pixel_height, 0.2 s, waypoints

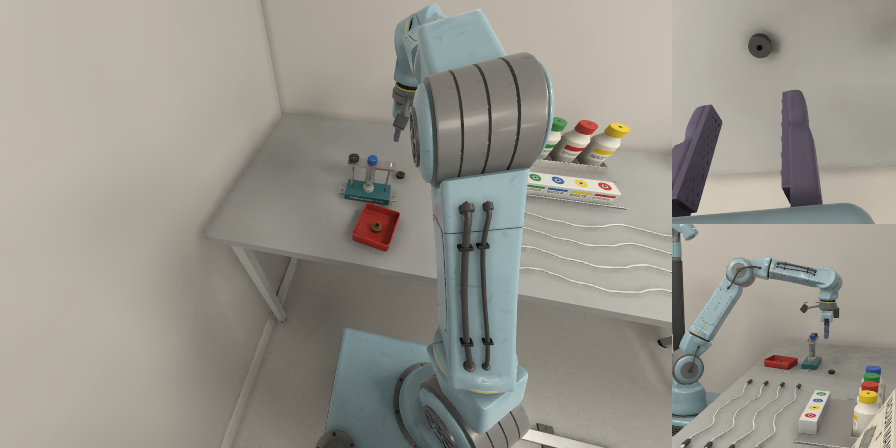R 155 339 531, 0 100 0, -100 0 10, 40. Camera 490, 0 79 61, 100 0 0

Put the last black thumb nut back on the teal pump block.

R402138138500451500500
